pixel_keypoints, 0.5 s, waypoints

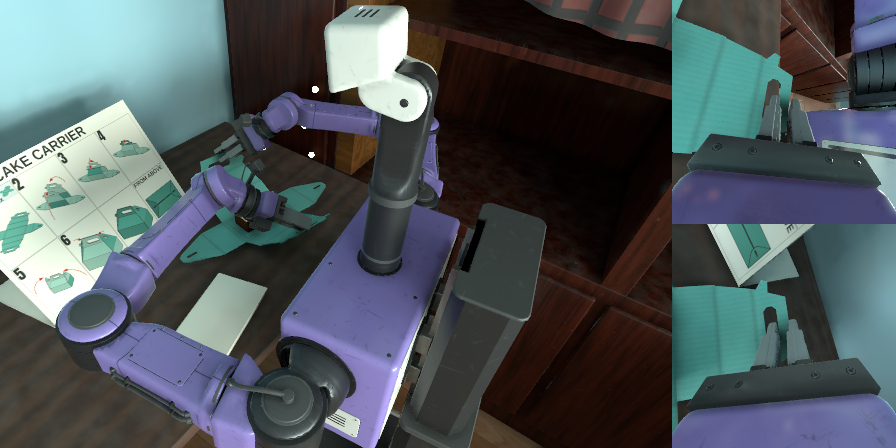R -298 -184 1156, -84 47 27, -50 -86 -5, 15. L -74 -1 968, 78 32 54, 60 -11 -80, 15. Base. Camera 1525, 7 -75 -66

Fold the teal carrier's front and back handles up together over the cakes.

R437376455396399458393388454 L394454509450479483447485472 B500500500
